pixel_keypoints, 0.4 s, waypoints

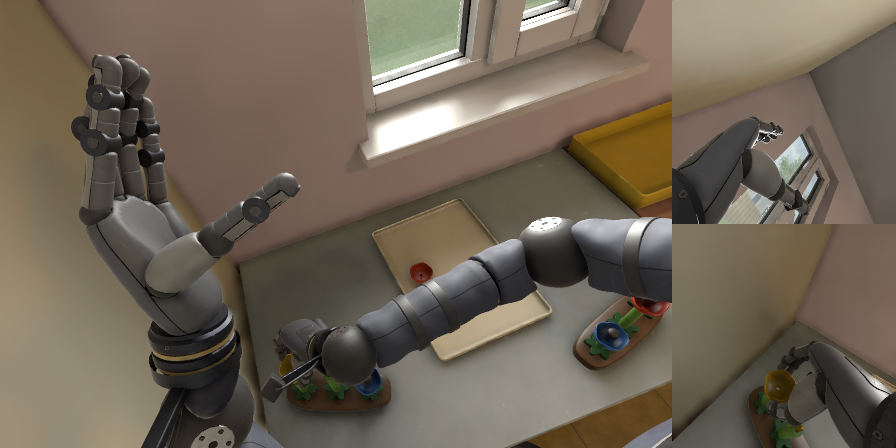R -76 257 674, -13 74 66, -53 -62 59, 44, tips 15 16 124, 24 76 126, 7 76 125, -10 43 56, -22 41 51. L -83 -53 224, 56 -78 -28, 83 55 10, 96, tips 15 12 123, 21 -106 124, 4 -106 125, -13 -107 122, -28 -104 102. Camera 811, -17 -60 -78

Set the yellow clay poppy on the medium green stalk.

R459664502462735509449700496t501516497i499491499m500492498r500500500l501500501 L284588499443448500277282499
